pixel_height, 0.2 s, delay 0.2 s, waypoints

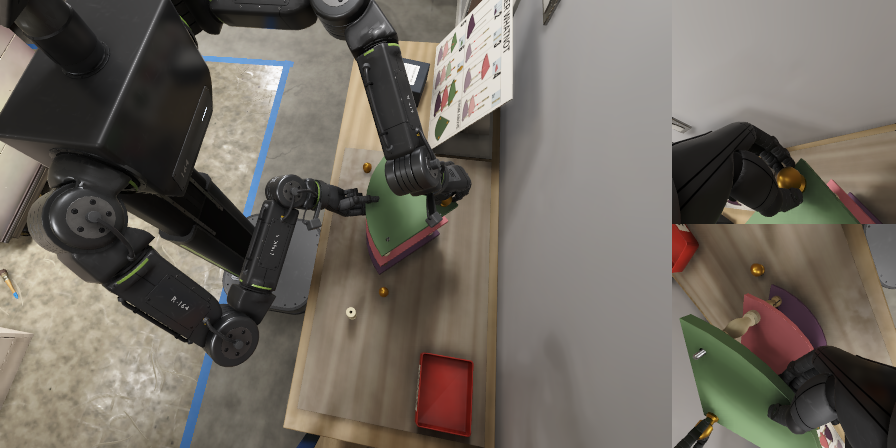R 25 707 305, 99 -2 14, 2 100 1, 7, tips 13 30 104, 21 49 105, 6 49 105, -9 36 47, -18 35 42. L 176 678 293, 1 100 0, -92 1 -39, 20, tips 11 -22 105, 20 -54 106, 5 -55 105, -8 -35 48, -18 -34 43. Base. Camera 941, -8 94 34, 100 8 0

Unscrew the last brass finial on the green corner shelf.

R373200233500500500493t502519492i498493497m499490495r500500500l501499501 L444196263501597501506t500504500i500497500m500498500r500501500l500500501 B500499500
